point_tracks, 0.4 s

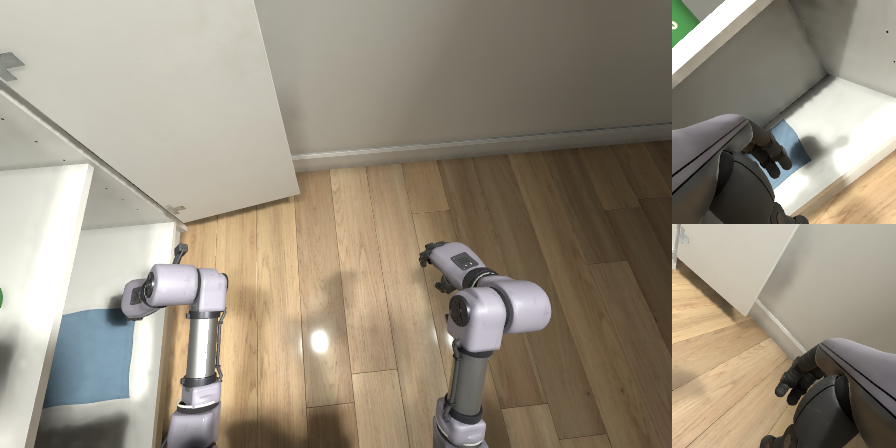R 215 109 672, 0 36 93, -38 -86 34, 40, tips 15 19 124, 23 74 125, 5 74 125, -13 74 122, -34 75 109. L -415 169 720, -8 37 92, 100 -2 9, 48, tips 15 -16 124, 23 -78 125, 5 -79 125, -14 -79 122, -35 -79 109. Base. Camera 1020, 0 -36 -93
0: (451.6, 258.7, 0.560)
1: (439.0, 285.2, 0.662)
2: (425.8, 260.1, 0.682)
3: (0.015, 0.019, 0.124)
4: (0.023, 0.074, 0.125)
5: (0.005, 0.074, 0.125)
6: (-0.013, 0.074, 0.122)
7: (-0.034, 0.075, 0.109)
10: (132.3, 285.2, 0.609)
11: (174.6, 293.9, 0.723)
12: (144.4, 295.2, 0.716)
13: (0.015, -0.016, 0.124)
14: (0.023, -0.078, 0.125)
15: (0.005, -0.079, 0.125)
16: (-0.014, -0.079, 0.122)
17: (-0.035, -0.079, 0.109)
base: (0.000, 0.000, 0.000)

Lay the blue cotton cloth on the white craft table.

0: (451.5, 258.7, 0.560)
1: (439.0, 285.3, 0.662)
2: (425.7, 260.1, 0.682)
4: (0.023, 0.074, 0.126)
5: (0.005, 0.074, 0.126)
6: (-0.014, 0.074, 0.122)
10: (124.3, 286.6, 0.615)
11: (167.3, 292.6, 0.731)
12: (136.9, 300.3, 0.719)
13: (0.015, -0.015, 0.124)
14: (0.024, -0.078, 0.126)
15: (0.005, -0.079, 0.126)
17: (-0.035, -0.080, 0.109)
